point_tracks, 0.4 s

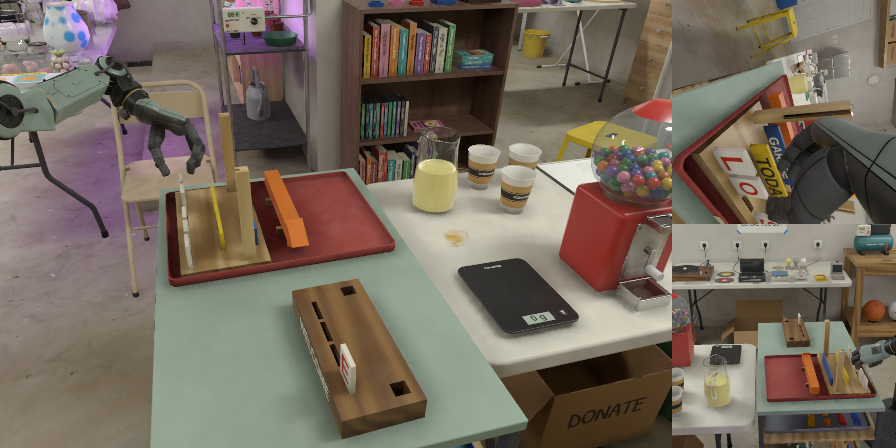R -369 -132 1226, 18 97 -13, 96 -14 24, 37, tips 20 28 149, 27 84 150, 6 84 150, -16 85 145. Base. Camera 650, 1 -85 -52
0: (170.0, 118.0, 1.242)
1: (164.5, 168.1, 1.219)
2: (189.5, 165.3, 1.233)
3: (0.020, 0.028, 0.149)
4: (0.027, 0.084, 0.150)
5: (0.006, 0.084, 0.150)
6: (-0.016, 0.085, 0.145)
base: (0.000, 0.000, 0.000)

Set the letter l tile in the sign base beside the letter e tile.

0: (171.4, 115.8, 1.278)
1: (166.0, 164.5, 1.257)
2: (190.5, 161.8, 1.271)
3: (0.019, 0.028, 0.149)
4: (0.027, 0.085, 0.150)
5: (0.006, 0.083, 0.150)
6: (-0.016, 0.084, 0.145)
